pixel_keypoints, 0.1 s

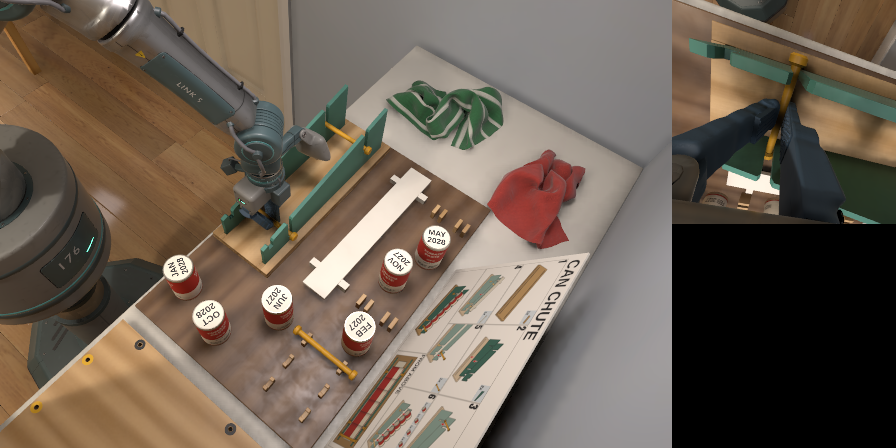R -130 -13 980, -4 52 86, 62 -66 43, 8. Base. Camera 885, 5 -51 -86

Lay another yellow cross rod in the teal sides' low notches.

R430436502428498499441479504 B500500500
